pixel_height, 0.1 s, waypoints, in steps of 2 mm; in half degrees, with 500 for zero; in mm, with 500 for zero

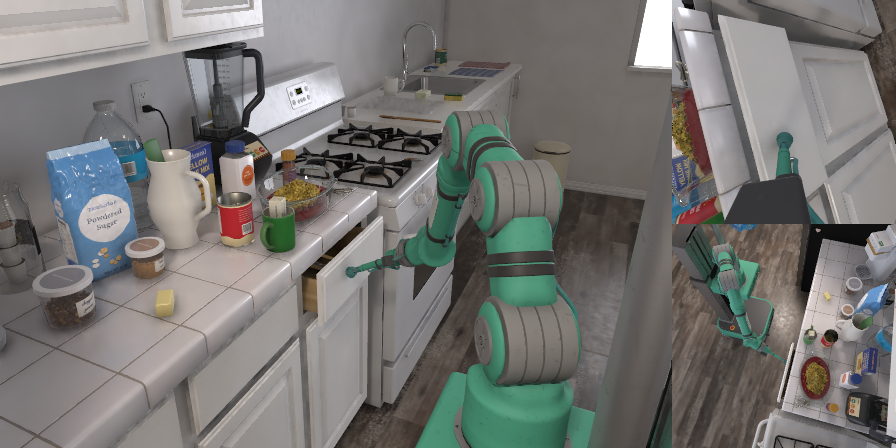R 20 753 1317, -66 53 52, 42 85 -33, 40. Camera 1553, -1 42 91, 100 2 0

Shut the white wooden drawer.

R335269400501498500500
